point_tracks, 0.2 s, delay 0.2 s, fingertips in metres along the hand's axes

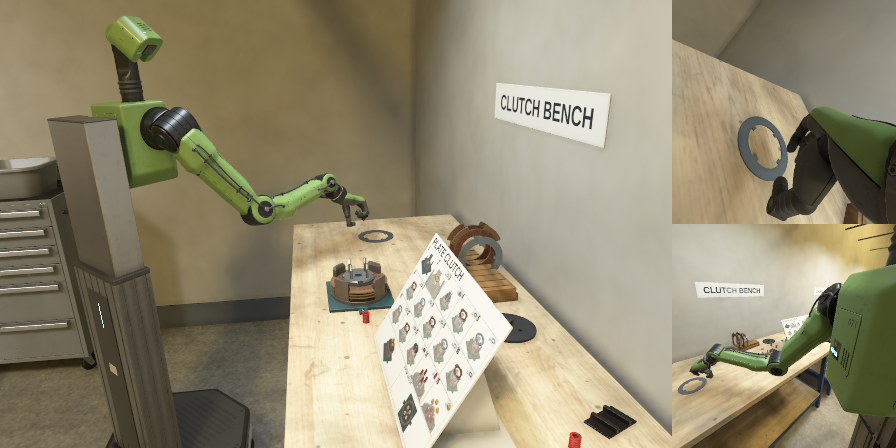R 89 0 1801, 33 92 20, 70 -38 60, 23, tips 17 21 106, 16 73 108, 6 44 74, -10 40 66. Base. Camera 646, -5 -95 -32
0: (348.3, 192.9, 1.778)
1: (355.0, 225.2, 1.788)
2: (362.7, 220.8, 1.814)
3 thumb: (0.017, 0.021, 0.106)
4 index: (0.016, 0.073, 0.108)
5 middle: (0.006, 0.044, 0.074)
6 ring: (-0.010, 0.040, 0.066)
base: (0.000, 0.000, 0.000)

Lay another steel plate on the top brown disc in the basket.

0: (360.2, 198.7, 1.804)
1: (357.5, 230.3, 1.831)
2: (367.2, 227.9, 1.849)
3 thumb: (0.017, 0.021, 0.107)
